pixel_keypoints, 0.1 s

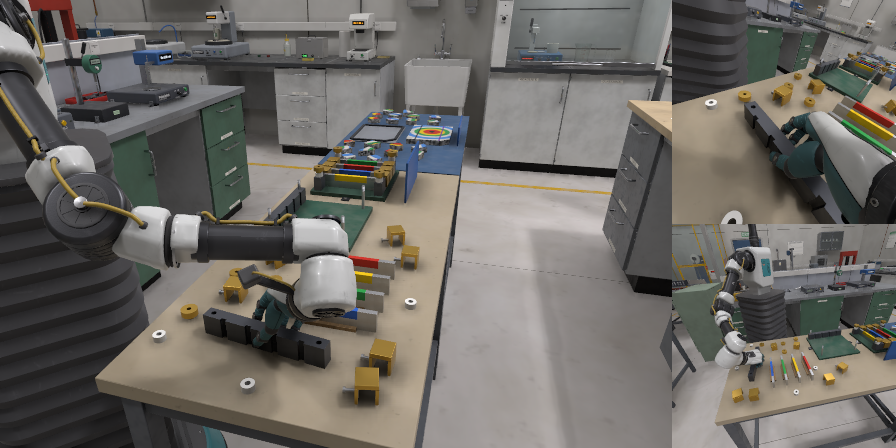R -121 190 790, -40 83 39, -17 -49 85, 20, tips 25 40 124, 27 81 126, 5 68 123, -12 55 116, -25 42 102. Base. Camera 1381, -1 -90 -43

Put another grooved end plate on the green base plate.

R453581496428671505427656488t493536479i499485498m500488495r501490494l506496496 B500500500
